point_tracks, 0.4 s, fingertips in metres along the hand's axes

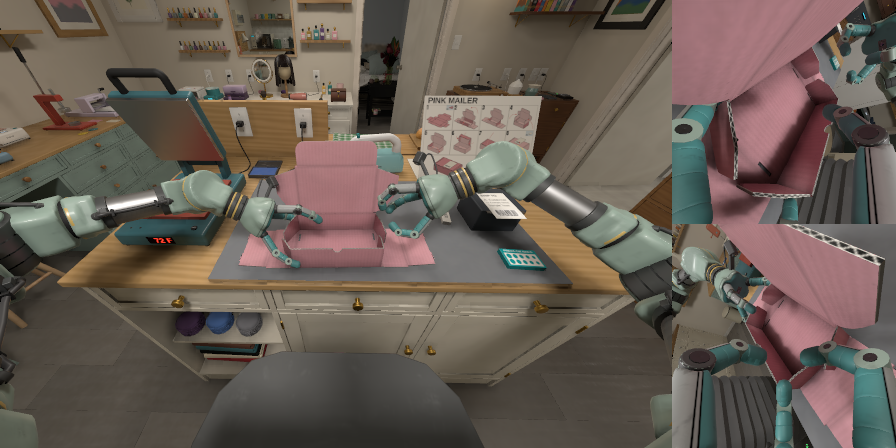R 113 -19 515, -83 37 42, 56 54 63, 39, tips 0 -29 132, 23 14 132, -23 14 132. L -79 23 555, 84 37 39, 54 -59 -60, 127, tips 0 58 150, 72 -31 145, -72 -29 145. Base. Head 1 41. Camera 1310, 0 -75 -66
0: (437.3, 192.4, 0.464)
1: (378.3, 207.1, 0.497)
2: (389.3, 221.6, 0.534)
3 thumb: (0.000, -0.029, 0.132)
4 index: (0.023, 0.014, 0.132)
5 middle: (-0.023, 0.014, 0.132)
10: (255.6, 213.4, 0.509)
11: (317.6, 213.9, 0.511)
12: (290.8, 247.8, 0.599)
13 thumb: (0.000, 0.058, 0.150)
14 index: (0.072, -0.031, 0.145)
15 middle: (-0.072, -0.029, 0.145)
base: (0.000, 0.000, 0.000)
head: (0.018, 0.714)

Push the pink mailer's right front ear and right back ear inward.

0: (463.6, 187.7, 0.460)
1: (409.9, 216.5, 0.520)
2: (423.9, 224.8, 0.542)
3 thumb: (0.000, -0.023, 0.131)
4 index: (0.018, 0.010, 0.130)
5 middle: (-0.018, 0.010, 0.130)
10: (256.1, 213.8, 0.509)
11: (318.2, 213.9, 0.510)
12: (291.2, 248.3, 0.600)
13 thumb: (0.000, 0.075, 0.146)
14 index: (0.064, -0.036, 0.147)
15 middle: (-0.064, -0.037, 0.147)
